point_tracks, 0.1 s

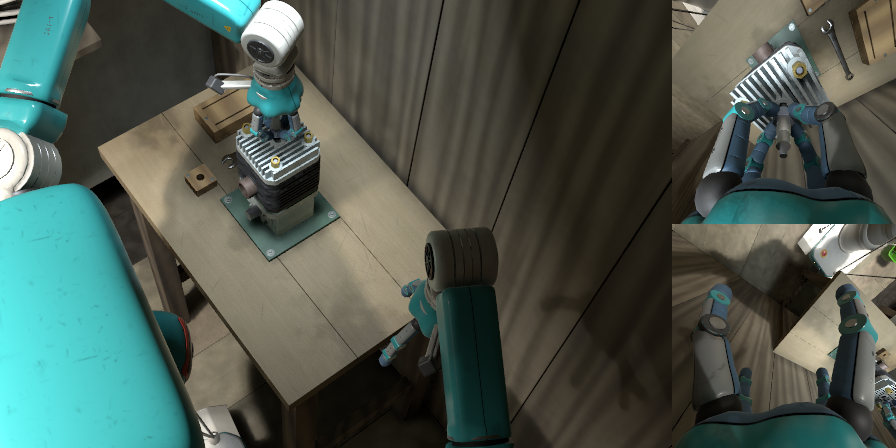R 129 146 1172, -4 50 86, -45 -78 43, 126, tips 0 -73 123, 72 0 123, 0 72 123, -72 0 123. L -93 -151 1414, -3 51 86, -73 -60 33, 17, tips 0 15 122, 16 0 122, 0 -15 122, -14 0 122. Base. Camera 1399, 4 -50 -86
0: (447.3, 295.0, 1.068)
1: (462.6, 382.9, 1.140)
2: (406.3, 289.5, 1.204)
3: (0.000, -0.073, 0.123)
4: (0.072, 0.000, 0.123)
5: (0.000, 0.072, 0.123)
6: (-0.072, 0.000, 0.123)
10: (273.7, 77.3, 1.311)
11: (267.6, 120.2, 1.420)
12: (284.2, 133.2, 1.408)
13: (0.000, 0.015, 0.122)
14: (0.016, 0.000, 0.122)
15: (0.000, -0.015, 0.122)
16: (-0.014, 0.000, 0.122)
base: (0.000, 0.000, 0.000)

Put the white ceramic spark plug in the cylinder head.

0: (447.3, 295.1, 1.068)
1: (462.5, 383.1, 1.140)
2: (406.3, 289.6, 1.204)
10: (274.3, 79.5, 1.316)
11: (271.6, 124.7, 1.423)
12: (281.4, 132.4, 1.416)
13: (0.000, 0.005, 0.117)
14: (0.001, 0.001, 0.114)
15: (0.001, -0.004, 0.117)
16: (0.000, 0.001, 0.115)
